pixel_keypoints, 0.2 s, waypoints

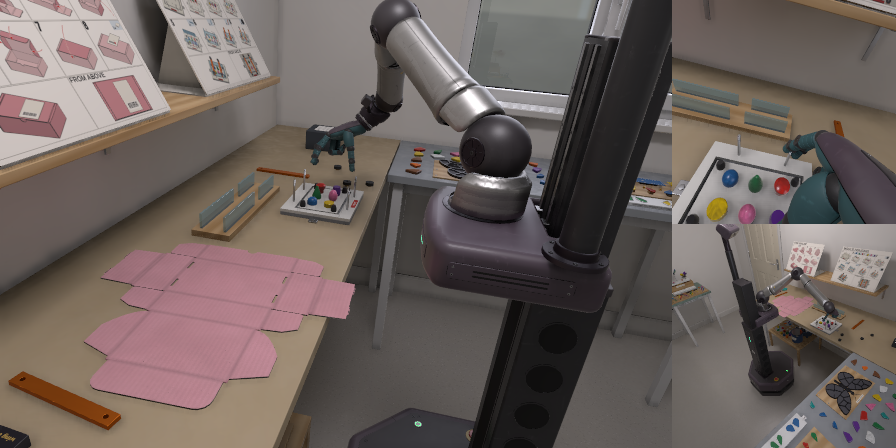R -8 -170 1323, -22 97 5, -92 -22 33, 96, tips 15 -11 123, 24 105 124, 6 106 125, -10 40 66, -21 39 60. Base. Camera 1294, 7 -91 -42

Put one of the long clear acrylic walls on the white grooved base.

R497347485504414491474406484t500516501i500484501m500488500r500500500l500500499
